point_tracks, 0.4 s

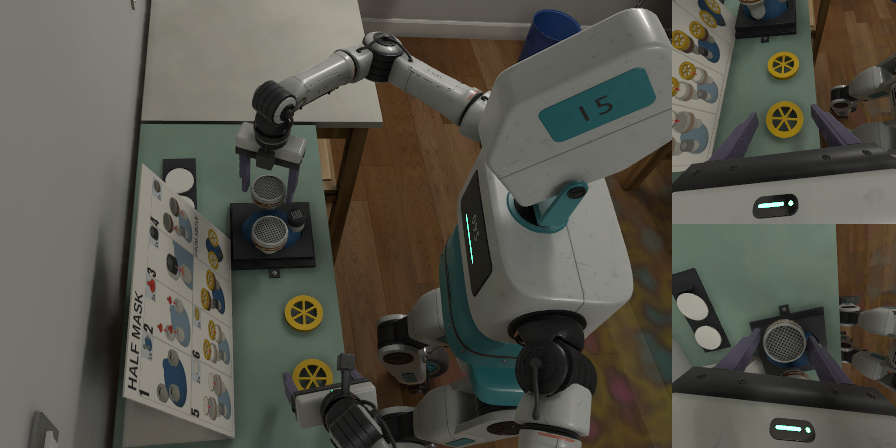R -145 -71 1289, -13 56 81, 96 27 -3, 86. L -37 280 1122, -25 -8 96, 96 -13 24, 98. Camera 1975, 13 -56 -82
0: (269.4, 152.6, 1.192)
1: (243.1, 183.0, 1.291)
2: (290.7, 196.4, 1.288)
10: (331.1, 396.9, 1.007)
11: (345.7, 367.9, 1.137)
12: (283.9, 379.9, 1.108)

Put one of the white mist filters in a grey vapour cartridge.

0: (264.5, 136.5, 1.157)
1: (238.8, 169.3, 1.256)
2: (285.9, 182.5, 1.253)
